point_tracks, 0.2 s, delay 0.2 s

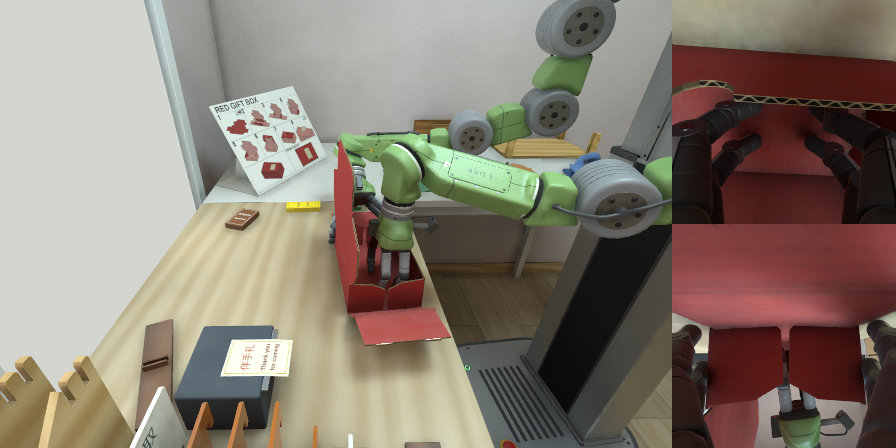R 67 25 835, 12 92 -37, 99 -8 12, 126, tips 18 -78 145, 18 78 145, -18 79 144, -18 -77 145. L 99 109 710, -10 86 50, 15 51 -85, 39, tips 18 28 147, 18 -27 146, -18 -28 147, -18 28 147. Base. Camera 1258, -1 -86 -51
0: (355.5, 190.1, 0.880)
1: (332.9, 235.6, 0.826)
2: (391.0, 230.8, 0.843)
3: (0.018, -0.078, 0.145)
4: (0.018, 0.078, 0.145)
5: (-0.018, 0.079, 0.144)
6: (-0.018, -0.077, 0.145)
10: (392.7, 226.1, 0.650)
11: (386.2, 284.5, 0.685)
12: (378.7, 266.6, 0.735)
13: (0.018, 0.028, 0.147)
14: (0.018, -0.027, 0.146)
15: (-0.018, -0.028, 0.147)
16: (-0.018, 0.028, 0.147)
base: (0.000, 0.000, 0.000)

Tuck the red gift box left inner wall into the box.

0: (356.7, 190.5, 0.873)
1: (333.5, 236.6, 0.822)
2: (392.2, 231.8, 0.837)
3: (0.018, -0.077, 0.145)
4: (0.018, 0.077, 0.145)
5: (-0.018, 0.070, 0.148)
6: (-0.018, -0.069, 0.148)
10: (392.0, 231.4, 0.657)
11: (385.9, 289.4, 0.690)
12: (378.2, 270.9, 0.742)
14: (0.018, -0.029, 0.147)
